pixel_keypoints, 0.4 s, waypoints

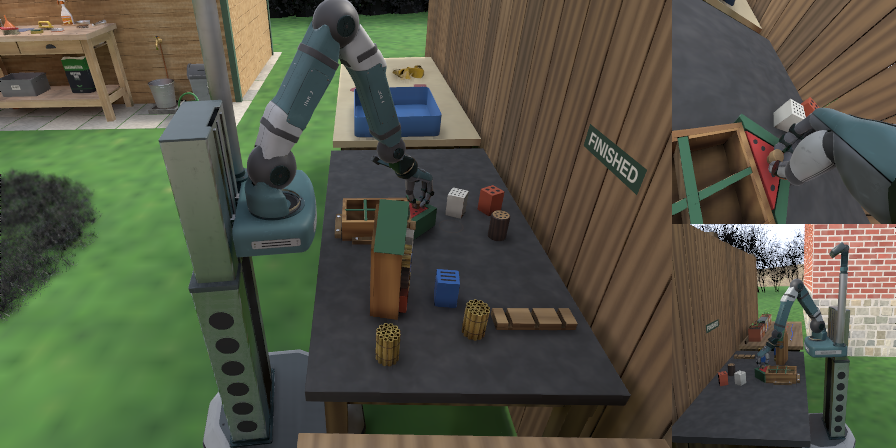R 249 -65 1329, 6 85 52, 86 -31 40, 9, tips 15 34 124, 22 62 126, 4 54 125. Base. Camera 1599, -3 -83 -55

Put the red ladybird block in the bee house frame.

R582414500578469502583467499t501507498i499493498m500500499 B500500500
